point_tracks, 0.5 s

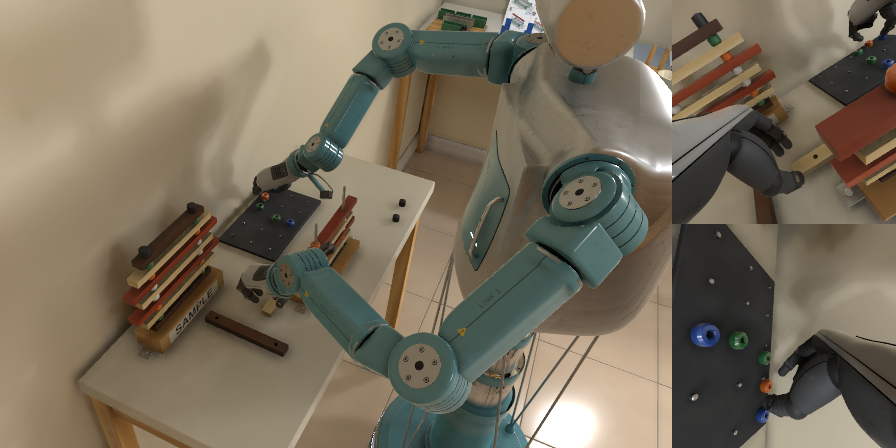R -167 -82 1387, -22 24 95, -96 14 -25, 19, tips 15 23 125, 16 70 125, 6 44 74. L -135 148 1113, 4 59 80, 91 32 -27, 34, tips 15 -22 124, 22 -72 126, 4 -71 125. Camera 892, 6 -76 -65
0: (273.4, 174.4, 1.274)
1: (275.8, 189.1, 1.392)
2: (260.3, 191.0, 1.383)
3: (0.015, 0.023, 0.125)
4: (0.016, 0.070, 0.125)
5: (0.006, 0.044, 0.074)
10: (258.6, 265.2, 1.016)
11: (279.3, 302.0, 1.105)
12: (255.6, 292.5, 1.120)
13: (0.015, -0.022, 0.124)
14: (0.022, -0.072, 0.126)
15: (0.004, -0.071, 0.125)

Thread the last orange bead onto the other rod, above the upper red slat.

0: (270.8, 173.9, 1.282)
1: (273.3, 188.6, 1.401)
2: (257.9, 190.5, 1.391)
3: (0.016, 0.022, 0.125)
10: (258.5, 265.1, 1.016)
11: (279.2, 302.0, 1.105)
12: (255.5, 292.5, 1.120)
14: (0.021, -0.071, 0.126)
